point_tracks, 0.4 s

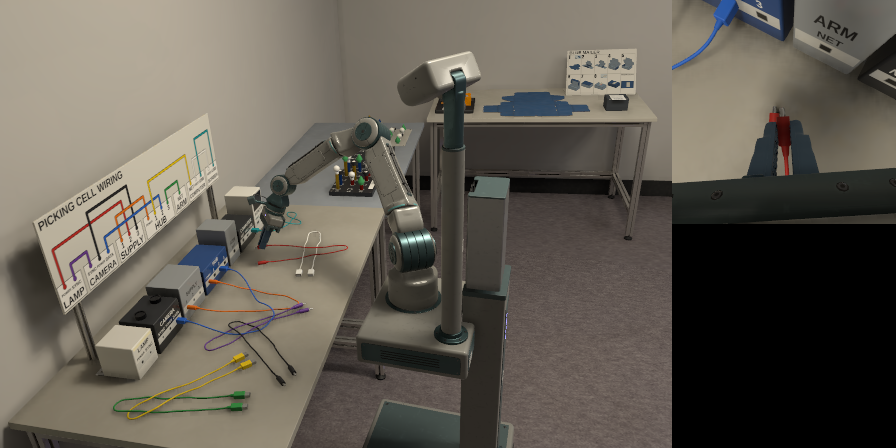R -254 69 1985, -35 89 28, -32 -40 86, 12. Base. Camera 980, -8 -90 -44
0: (272.5, 211.9, 1.951)
1: (262.2, 245.2, 1.971)
2: (260.2, 241.3, 1.998)
base: (0.000, 0.000, 0.000)

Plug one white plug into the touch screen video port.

0: (280.0, 215.7, 1.876)
1: (273.2, 251.9, 1.885)
2: (269.4, 250.0, 1.898)
